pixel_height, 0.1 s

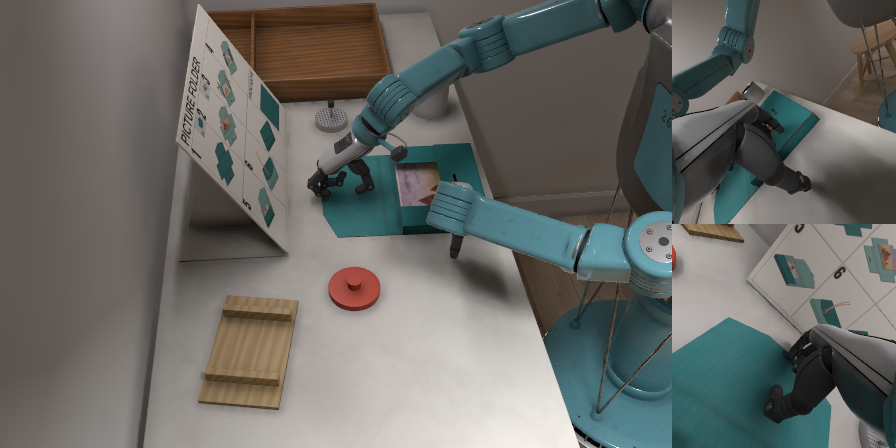R -3 929 1003, 8 100 0, -100 8 -5, 29, tips 16 15 107, 16 76 107, 6 43 74. L 194 902 884, 2 99 16, -15 16 -97, 54, tips 15 0 125, 15 -94 126, 6 -44 74. Base. Camera 931, -1 71 71, 100 2 0

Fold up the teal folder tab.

R342196000500500499499t500500500i500499500m500500501 L456230027497500500497t500501499i499507501m500500500 B500500500
